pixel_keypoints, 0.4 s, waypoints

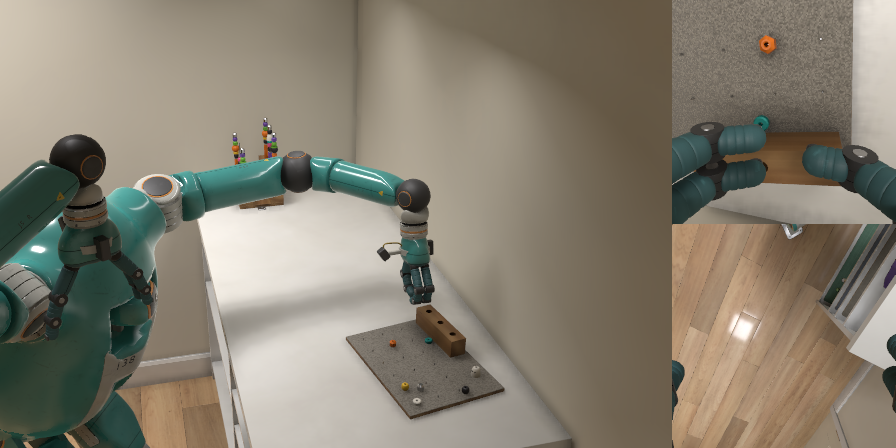R -348 127 1143, -1 90 43, 71 -30 64, 126, tips 0 -75 146, 12 74 147, -12 74 147. L 172 167 1693, 4 96 26, -26 -24 93, 20, tips 0 19 129, 12 -18 131, -12 -18 131. Base. Camera 1772, 0 -90 -43

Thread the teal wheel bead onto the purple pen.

R254519500 L590570491587645489594653492t500500500i500500500m500501500 B500500500
